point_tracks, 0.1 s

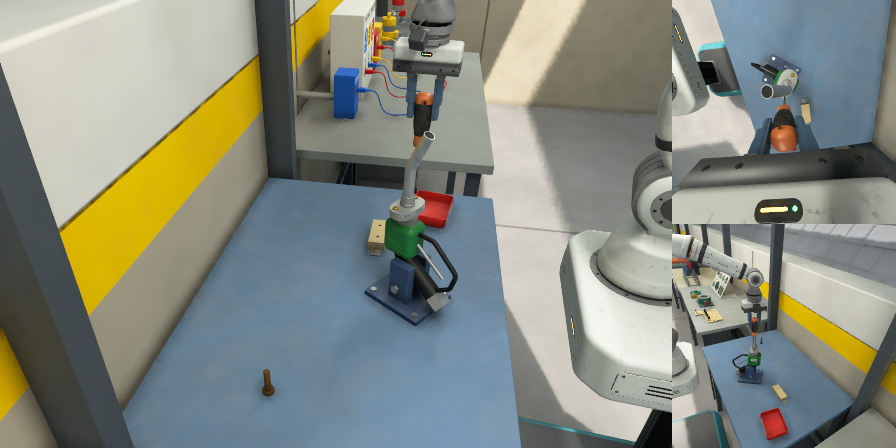R 155 -200 932, 0 84 55, -96 -16 24, 32. Base. Camera 744, 0 -84 -55
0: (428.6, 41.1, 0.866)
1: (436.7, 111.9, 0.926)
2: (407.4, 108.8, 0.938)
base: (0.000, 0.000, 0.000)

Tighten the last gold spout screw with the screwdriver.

0: (429.2, 40.5, 0.866)
1: (433.7, 108.7, 0.936)
2: (411.0, 110.9, 0.927)
